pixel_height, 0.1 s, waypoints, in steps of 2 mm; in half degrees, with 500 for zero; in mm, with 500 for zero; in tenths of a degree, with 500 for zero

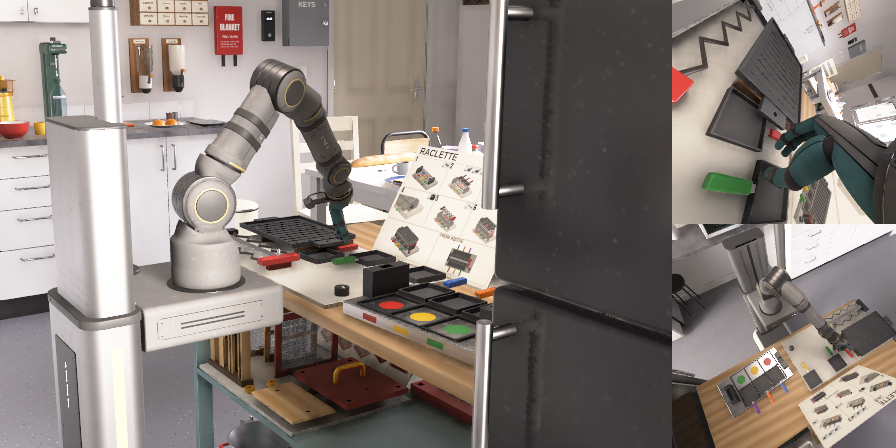R 22 478 1993, 28 96 3, -13 1 99, 25, tips 13 20 104, 20 58 105, 5 58 105. Base. Camera 1409, 0 22 98, 100 0 0

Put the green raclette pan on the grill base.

R346237466502469494502t500499500i500501501m500501499 B500499500
